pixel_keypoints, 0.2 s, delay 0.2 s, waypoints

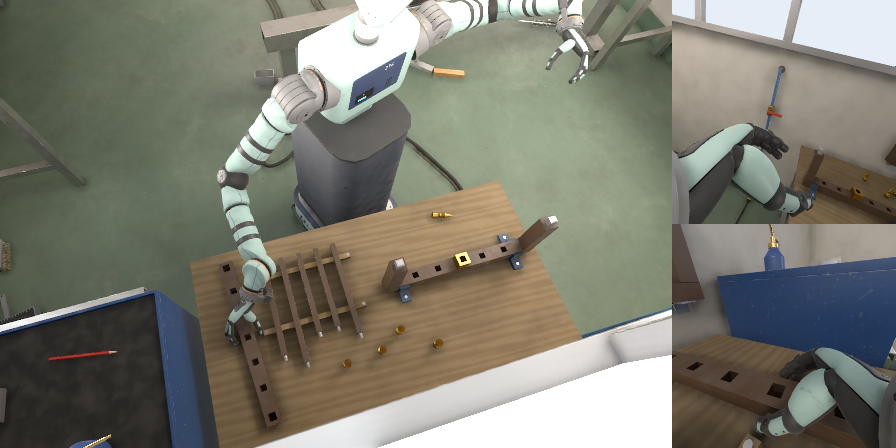R -252 321 1175, 27 90 34, -93 34 -16, 56, tips 13 5 105, 18 73 106, 3 74 105. L 611 -411 1121, -54 82 16, -79 -57 25, 56, tips 13 -5 104, 18 -74 106, 4 -74 105. Base. Camera 1224, 1 -42 -91

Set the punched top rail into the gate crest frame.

R396614500418662497404670502t502524500i501483499m500485499 L751212499711263499735281500t500500500i500500500m500500500 B499500500
